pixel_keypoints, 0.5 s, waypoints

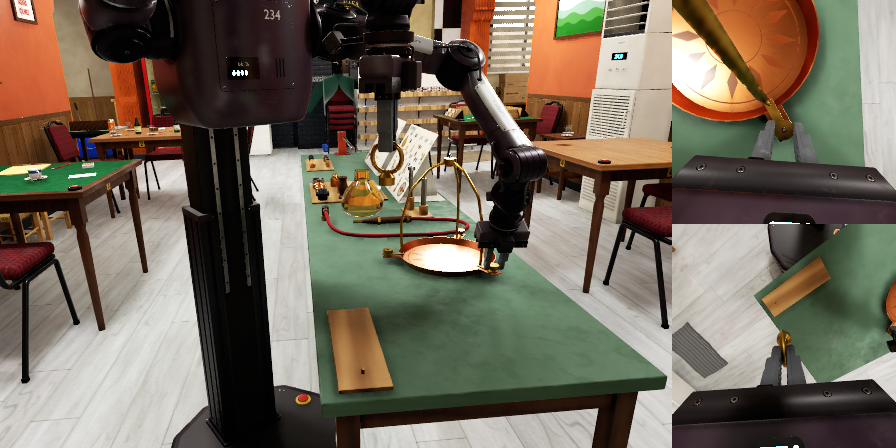R 76 -119 681, 2 95 31, 41 -29 86, 6. L 387 97 1129, 4 77 64, 100 -2 -4, 23. Base. Camera 492, -3 -95 -31

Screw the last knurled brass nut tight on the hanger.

R551250500548379504552376496 L650500511667562486643554516 B500500500
